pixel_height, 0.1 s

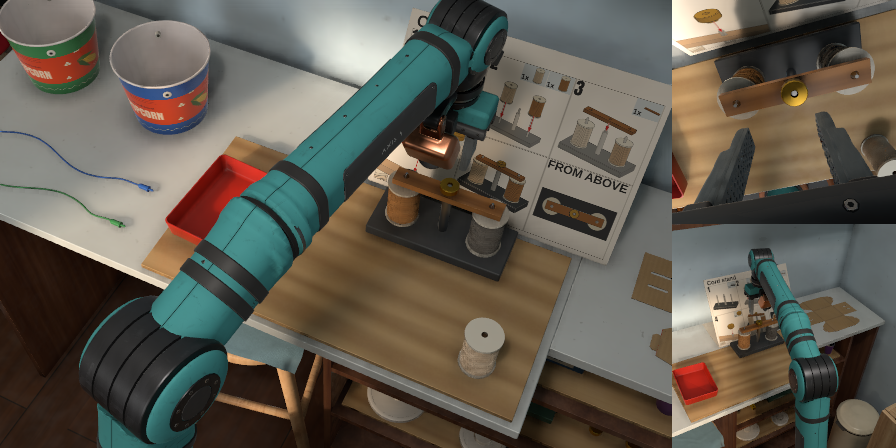R 166 910 817, 0 100 -1, 90 0 -44, 52. Camera 1123, 1 80 60, 100 -1 0

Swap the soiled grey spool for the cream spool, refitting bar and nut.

R448160196
